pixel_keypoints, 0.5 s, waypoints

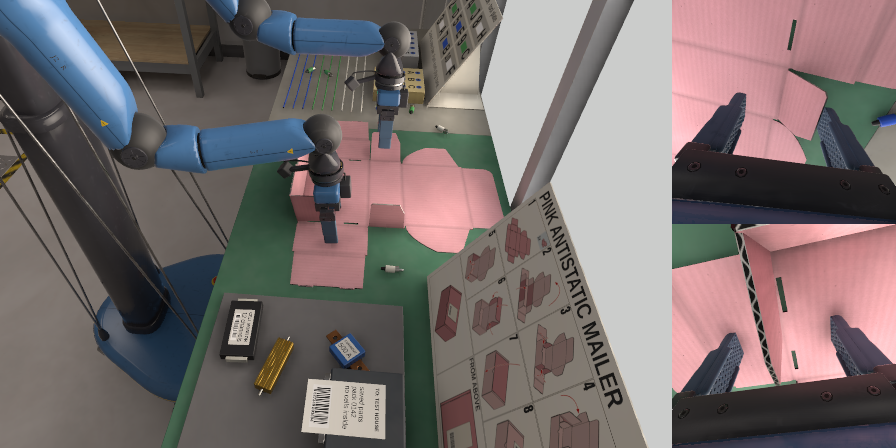R -7 -8 998, 9 69 71, 7 -72 69, 94. L 118 -218 1123, -2 80 60, 6 -59 80, 78. Base. Camera 731, 1 -69 -72

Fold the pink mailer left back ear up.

R490438510494529509498473509 L552321463547384459548408459 B500500499
